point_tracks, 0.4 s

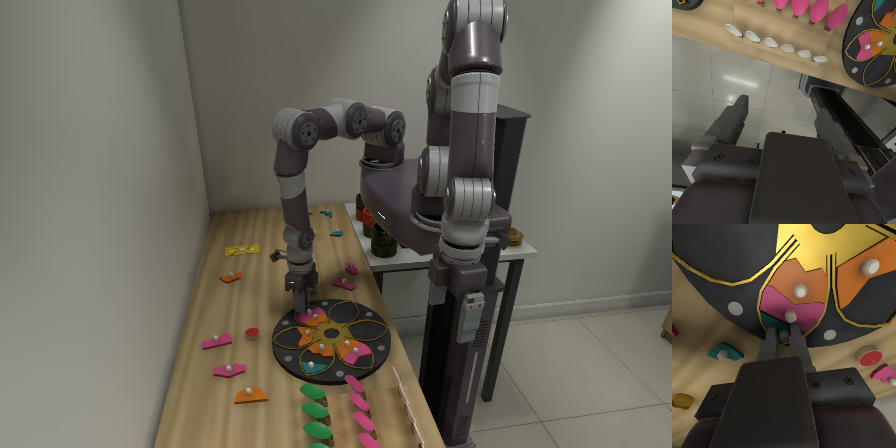R -95 229 1193, 1 89 45, -39 42 -82, 19. L 202 161 743, 0 89 45, -25 -44 86, 94. Base. Camera 1574, 0 -89 -45
0: (299.4, 268.1, 1.139)
1: (304.4, 300.2, 1.209)
2: (298.1, 308.0, 1.177)
10: (458.7, 255.8, 0.689)
11: (435.0, 295.4, 0.792)
12: (466.5, 336.0, 0.694)
base: (0.000, 0.000, 0.000)

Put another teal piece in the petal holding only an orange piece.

0: (300.2, 261.6, 1.136)
1: (305.0, 294.1, 1.206)
2: (298.4, 301.7, 1.175)
10: (458.7, 255.9, 0.689)
11: (435.1, 295.5, 0.792)
12: (466.6, 336.1, 0.693)
